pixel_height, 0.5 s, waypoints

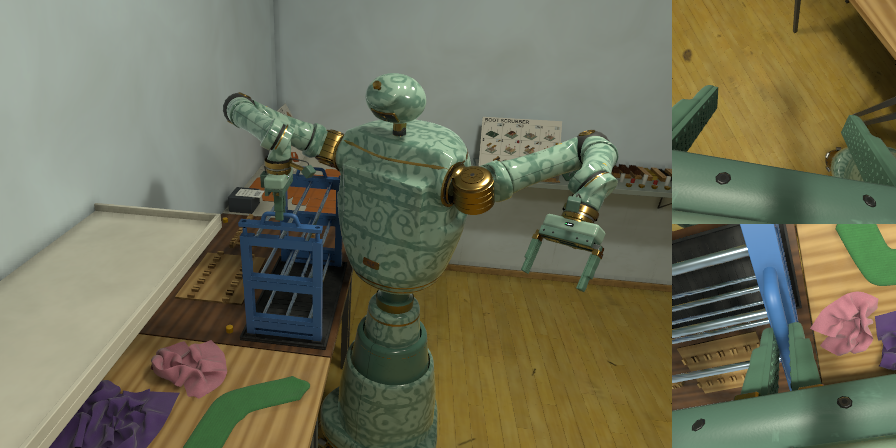R -136 587 1199, 0 100 0, -15 0 -99, 11. L 456 563 882, -41 78 -48, -62 15 77, 110. Base. Camera 1004, 1 46 89, 100 -2 0

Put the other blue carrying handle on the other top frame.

R280217406499500500489 L552275442 B500500500
